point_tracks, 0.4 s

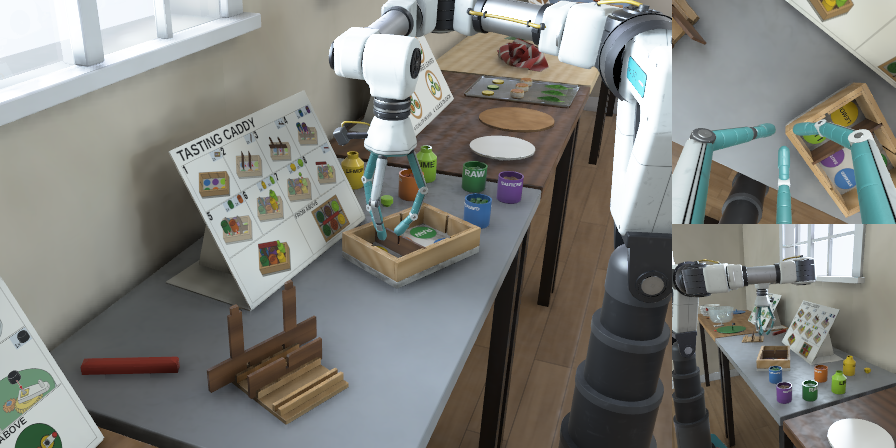R 88 9 1276, -1 90 43, 42 -38 82, 26, tips 0 -19 199, 17 10 199, -17 10 199. Base. Camera 693, 0 -90 -44
0: (388.6, 162.7, 1.225)
1: (380.8, 233.3, 1.257)
2: (390.5, 223.0, 1.295)
3: (0.000, -0.019, 0.199)
4: (0.017, 0.010, 0.199)
5: (-0.017, 0.010, 0.199)
base: (0.000, 0.000, 0.000)

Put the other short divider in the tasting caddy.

0: (367.4, 166.1, 1.134)
1: (365.3, 242.8, 1.164)
2: (366.3, 230.2, 1.205)
4: (0.016, 0.010, 0.199)
5: (-0.016, 0.010, 0.199)
